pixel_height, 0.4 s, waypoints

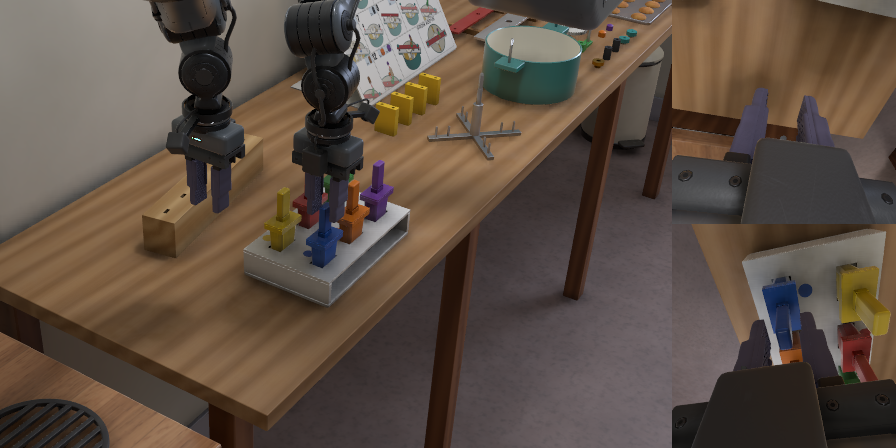R 17 826 1361, 0 100 -1, -85 0 53, 30. L -153 788 1315, 0 100 0, 85 0 -52, 30. Base. Camera 969, 2 53 85, 100 -4 0

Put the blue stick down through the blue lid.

R345174173501499500500 L208196182500500500500 B500500500
